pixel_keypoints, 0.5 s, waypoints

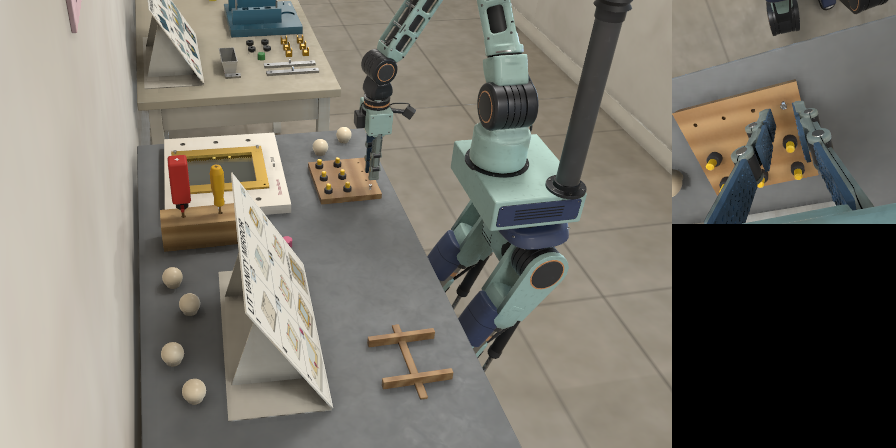R 92 -141 1926, -3 80 60, 22 59 -78, 24. Base. Camera 1109, 3 -80 -59

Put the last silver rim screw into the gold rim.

R537373511532427511536441511
